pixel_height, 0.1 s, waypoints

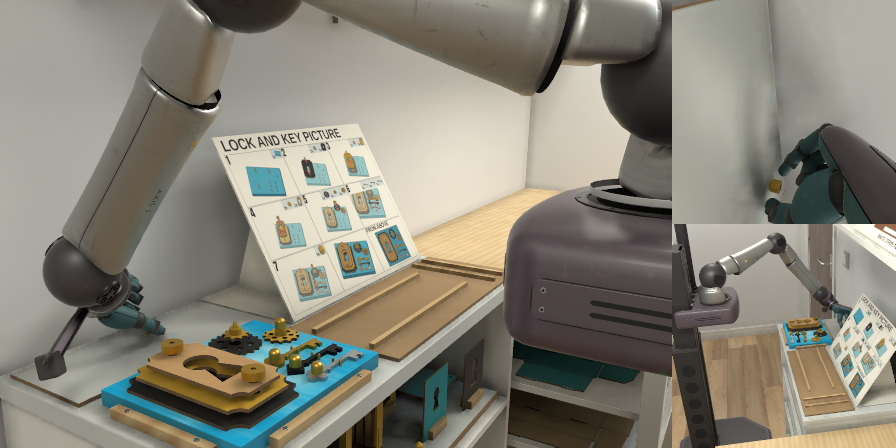R -260 326 827, 47 60 64, -81 0 59, 15, tips 15 26 124, 15 69 126, 7 43 74, -10 40 66, -22 39 60. Base. Camera 346, 0 22 98, 100 0 0

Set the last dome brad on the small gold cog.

R146324020501500499489t500508500i500492500m500500500r500500500l501501499 B500500500
